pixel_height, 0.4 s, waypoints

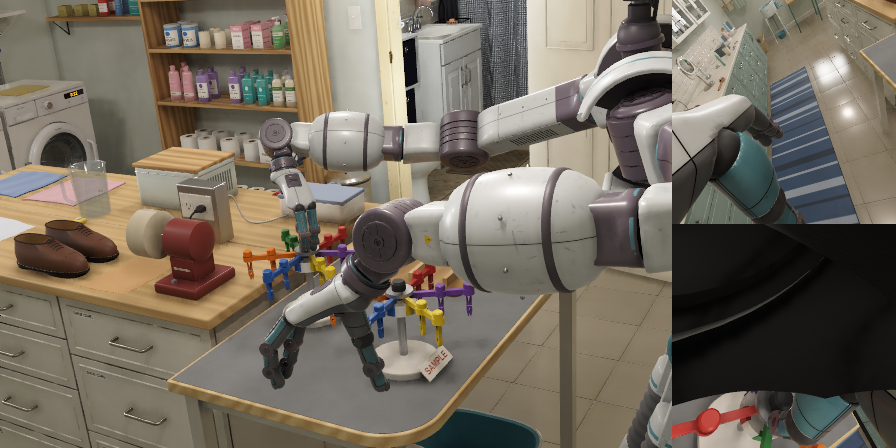R -144 754 1941, -1 100 -1, 25 -1 -97, 34, tips 22 30 153, 34 85 154, 9 86 154. L -67 617 1066, 0 100 0, 94 0 -33, 119, tips 21 14 152, 30 -130 154, 6 -130 154. Base. Camera 952, -3 35 94, 100 9 0

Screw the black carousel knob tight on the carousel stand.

R304239198500500500490t500502500i500492500m500492500 L329374336 B500500500
